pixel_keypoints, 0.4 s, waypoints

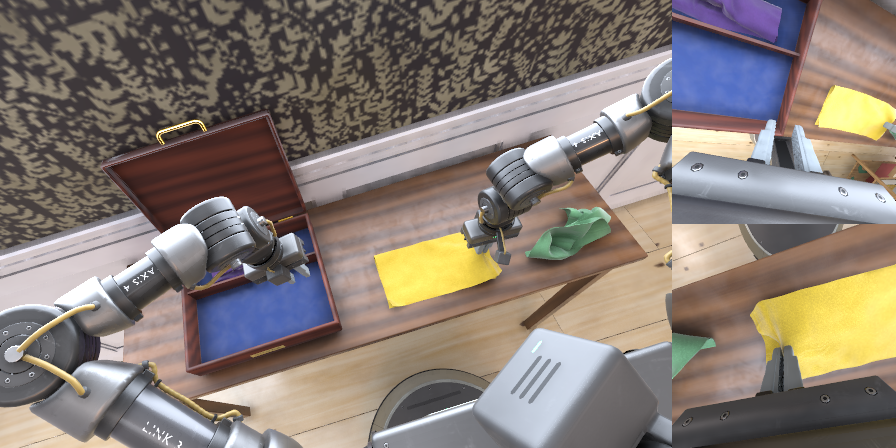R 348 58 873, 14 48 86, -97 24 2, 3. L -80 105 758, 35 42 84, 89 -42 -17, 24. Base. Camera 883, -15 -49 -86

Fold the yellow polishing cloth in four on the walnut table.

R653492479649528481636532482 L432544500 B500500500
